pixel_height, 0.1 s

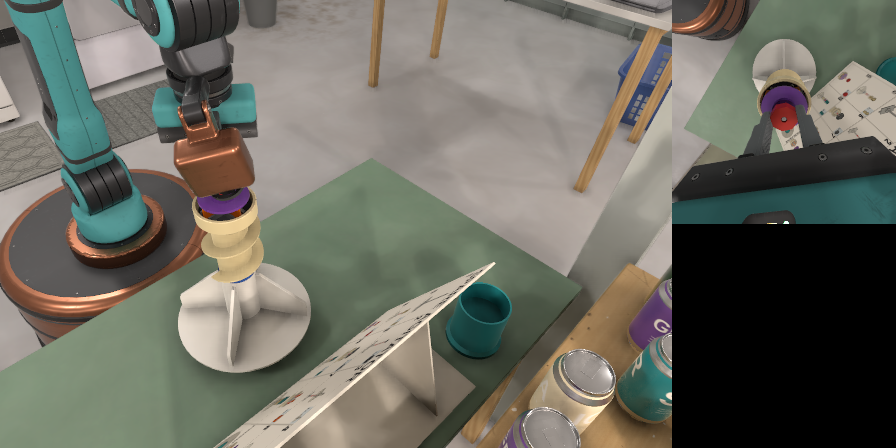R -145 392 490, 0 100 0, 99 0 15, 33. Base. Camera 724, 1 69 72, 100 -2 0

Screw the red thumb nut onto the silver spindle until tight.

R220177332499574499497 B500500500
